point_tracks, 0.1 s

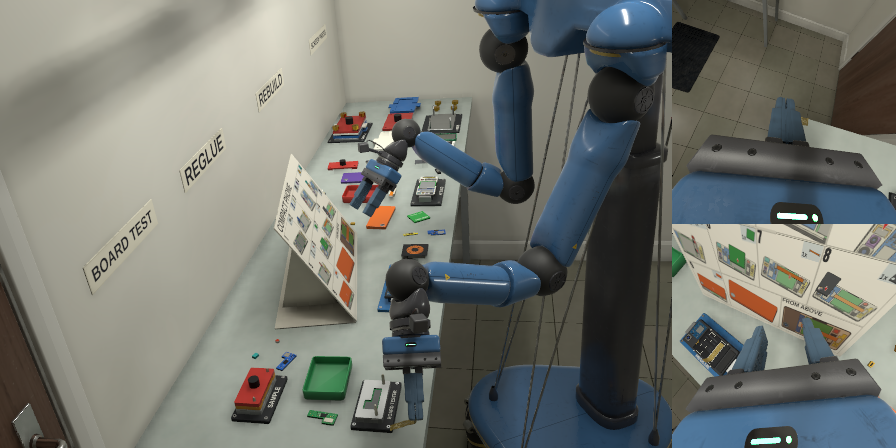R 68 -44 1784, -51 86 3, -53 -34 78, 50. L 130 309 1123, 3 94 -33, -99 7 12, 1. Base. Camera 937, -12 -88 -46
0: (384.9, 166.5, 1.781)
1: (369.0, 210.6, 1.757)
2: (353.9, 202.0, 1.811)
10: (409.9, 338.5, 1.162)
11: (408.3, 412.0, 1.124)
12: (421.0, 411.5, 1.121)
base: (0.000, 0.000, 0.000)

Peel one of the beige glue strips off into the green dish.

0: (384.9, 166.4, 1.781)
1: (369.0, 210.5, 1.757)
2: (353.9, 201.9, 1.812)
10: (408.1, 336.7, 1.167)
11: (406.4, 409.8, 1.129)
12: (418.7, 409.3, 1.127)
